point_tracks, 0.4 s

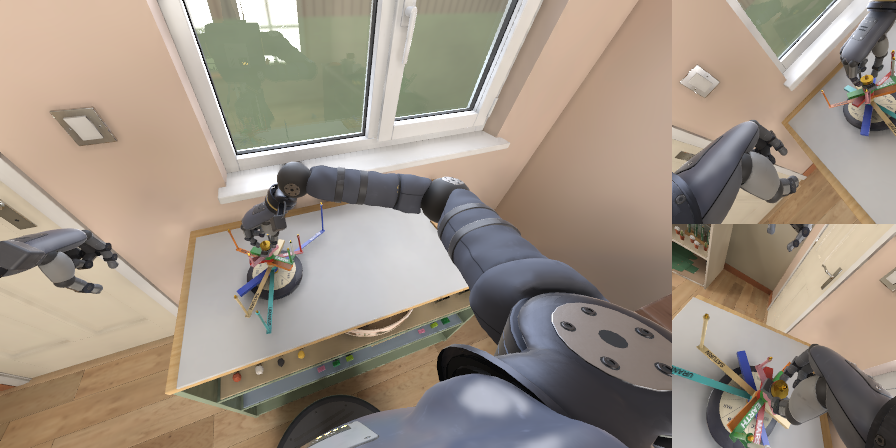R -190 53 596, 0 70 72, -100 -2 2, 13, tips 14 27 124, 15 66 126, 6 43 72, -10 40 64, -21 39 58. L -422 91 405, 0 68 73, 11 73 -68, 20, tips 15 -22 125, 15 -72 126, 6 -43 74, -10 -40 66, -21 -39 60. Base. Head -26 46. Camera 625, 0 -70 -72
0: (251.6, 209.7, 0.509)
1: (269.7, 243.1, 0.595)
2: (257.5, 242.9, 0.596)
3: (0.014, 0.027, 0.124)
4: (0.015, 0.066, 0.126)
5: (0.006, 0.043, 0.072)
6: (-0.010, 0.040, 0.064)
7: (-0.021, 0.039, 0.058)
10: (36.9, 229.9, 0.317)
11: (94.8, 283.6, 0.392)
12: (108.1, 264.0, 0.419)
13: (0.015, -0.022, 0.125)
14: (0.015, -0.072, 0.126)
15: (0.006, -0.043, 0.074)
16: (-0.010, -0.040, 0.066)
17: (-0.021, -0.039, 0.060)
base: (0.000, 0.000, 0.000)
head: (-0.449, 0.801)

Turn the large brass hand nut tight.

0: (251.5, 209.7, 0.509)
1: (267.1, 243.7, 0.594)
2: (260.1, 242.5, 0.597)
3: (0.017, 0.049, 0.118)
4: (0.018, 0.046, 0.118)
5: (0.006, 0.043, 0.069)
6: (-0.010, 0.040, 0.061)
7: (-0.020, 0.040, 0.056)
16: (-0.010, -0.040, 0.065)
base: (0.000, 0.000, 0.001)
head: (-0.452, 0.801)
